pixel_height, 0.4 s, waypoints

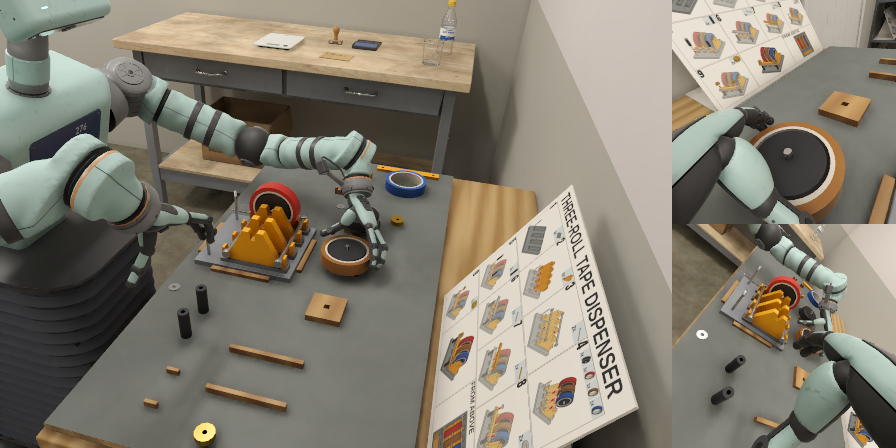R -207 445 578, 0 100 0, 54 0 84, 81, tips 13 -27 94, 18 105 94, 3 106 95. L 49 580 804, -42 82 -39, -72 -3 70, 81, tips 13 27 93, 17 -106 93, 4 -107 94. Base. Camera 621, 3 54 84, 100 -5 0

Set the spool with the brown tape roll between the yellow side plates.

R171261175500500500500t500500500 L345252038493500508499t500500500i500500500m500500500 B500500500
